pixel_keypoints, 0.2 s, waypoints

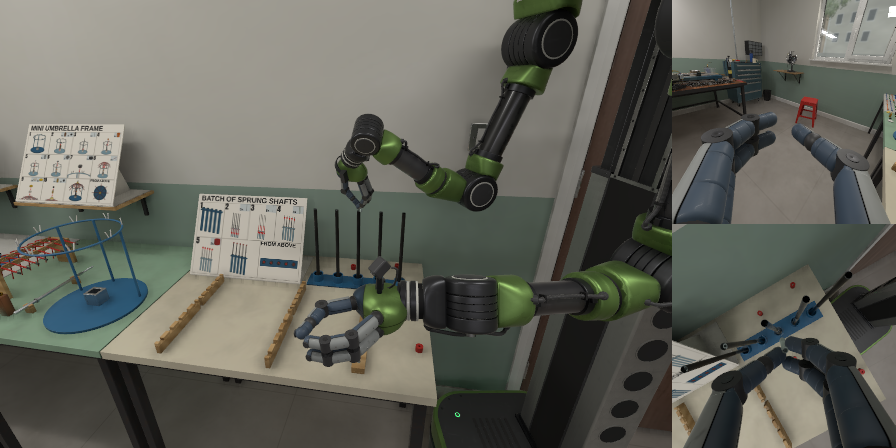R 67 -64 966, 23 73 64, 82 21 -53, 0, tips 0 -6 145, 12 10 148, -12 5 145. L -34 155 446, -87 28 -40, -48 -32 82, 16, tips 0 17 146, 12 -16 147, -12 -16 146. Base. Camera 1364, -2 -92 -40

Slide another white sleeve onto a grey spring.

R514412524519461522525463522t500506498i500491497m500500499 L546620499470658497479679505t500500500i500500500m500502500 B500500501
